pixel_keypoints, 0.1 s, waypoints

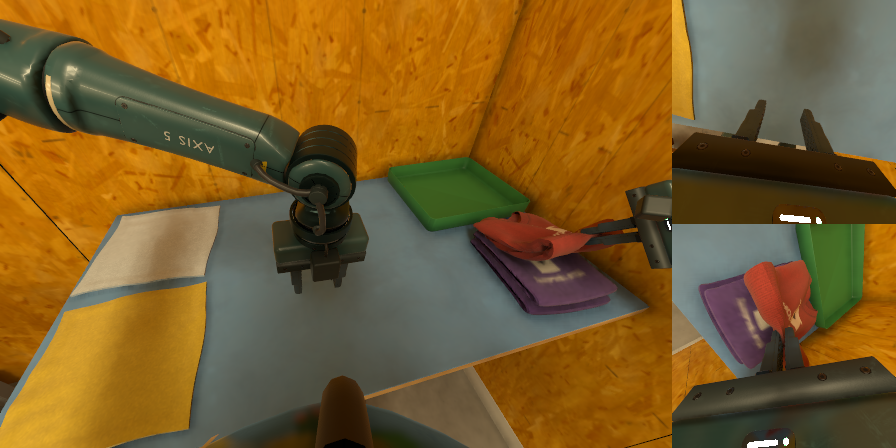R 434 20 440, -13 20 97, -11 -98 19, 6. L -28 87 399, -8 67 74, 97 -11 21, 49. Base. Camera 1247, 0 -76 -65

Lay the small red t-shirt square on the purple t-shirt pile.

R858509498757534502755516498 L485507499503578499458589498 B500500500
